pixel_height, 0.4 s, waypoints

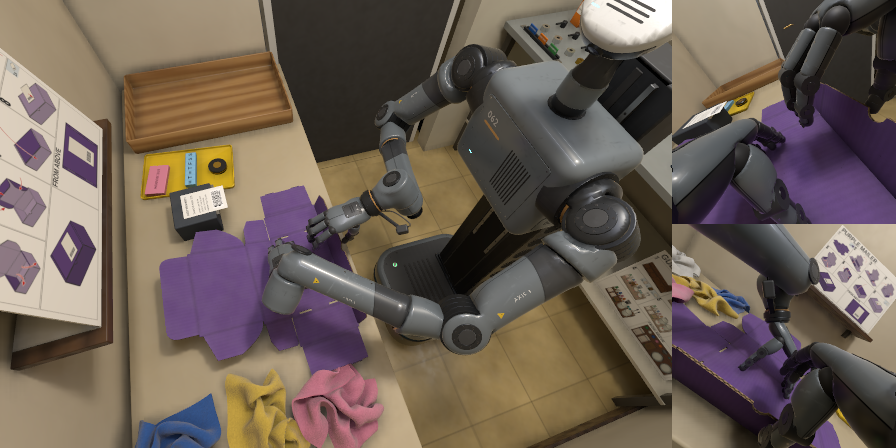R 11 777 384, -36 93 -11, -87 -37 -31, 72, tips 19 -1 122, 27 88 125, 6 88 125, -16 89 121. L -75 838 343, 19 97 16, 43 7 -90, 96, tips 16 13 122, 29 -106 123, 6 -107 125, -18 -106 121. Base. Camera 857, 3 87 49, 100 -4 0

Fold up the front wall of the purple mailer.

R328247051511500469496t498504501i500500500m500500500r500500500 L296266007500499498491t500491502m500501500r501507502 B500500500
